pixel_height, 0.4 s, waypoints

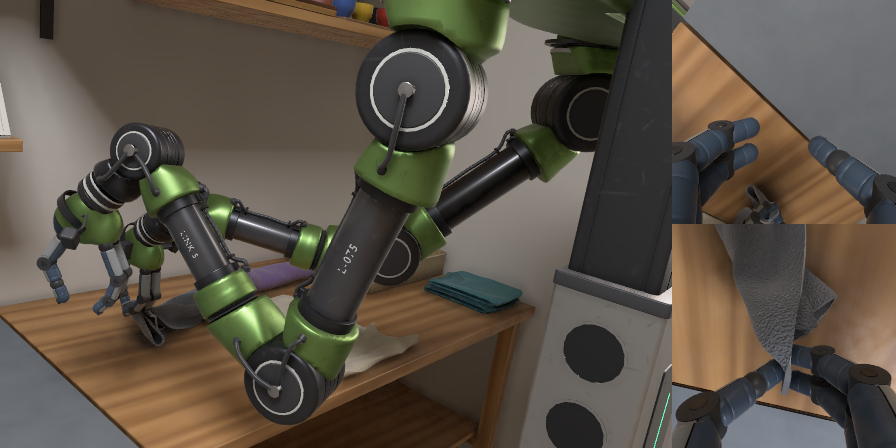R -317 446 1027, -16 98 8, 84 18 -51, 0, tips 0 -7 143, 12 10 145, -12 8 145. L -315 347 807, -6 100 5, -100 -6 2, 39, tips 0 28 145, 12 -28 146, -12 -28 146. Base. Camera 533, 3 23 97, 99 -13 0

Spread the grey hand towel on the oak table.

R142275137508500504500t500518490i500484493m500486493 L093297182501501500501t500500500i500500500m500500500 B500500500
